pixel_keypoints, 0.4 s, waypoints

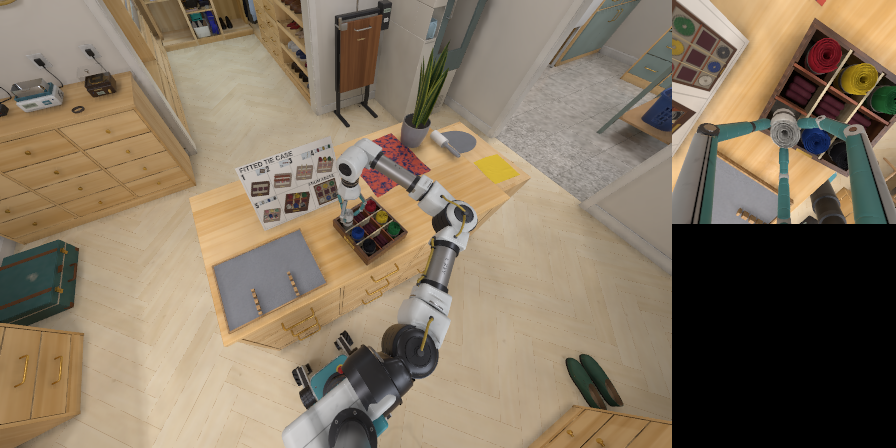R 49 -41 971, 0 52 86, 60 68 -42, 46, tips 0 -29 198, 26 15 199, -26 15 199. Camera 923, 0 -52 -85

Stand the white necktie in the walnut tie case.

R512467537507486529514497537t500506499i490496498m512495497
